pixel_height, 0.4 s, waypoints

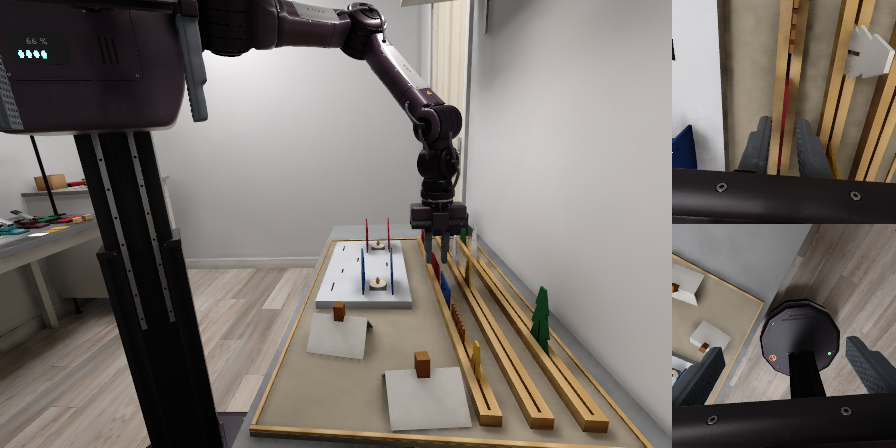R -166 -29 253, 0 100 0, -89 0 -45, 110. L 205 281 669, 0 100 0, 99 0 -12, 22. Base. Camera 349, -2 27 96, 100 7 0

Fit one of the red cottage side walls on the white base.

R109107378500500500500 L435260059501501499500 B500500499
